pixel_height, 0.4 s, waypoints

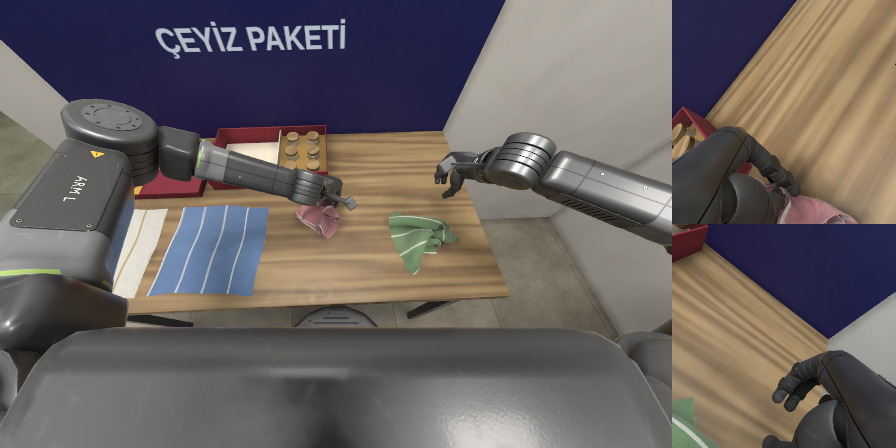R 280 462 370, 0 100 0, 0 0 100, 31, tips 15 24 124, 24 70 125, 6 70 125, -10 40 66, -21 39 59. L -11 584 398, 0 100 0, -41 0 -91, 0, tips 7 -53 119, 22 -51 126, 4 -71 126, -10 -43 56, -22 -42 51. Base. Head 0 60. Camera 614, 0 87 49, 100 0 0

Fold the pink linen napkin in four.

R443186152500500500499t500500500i500500500m500500500r500500500l500500500 L332203031500500500546t513542505i503474497m502503499r500503510l501503508 B500500500
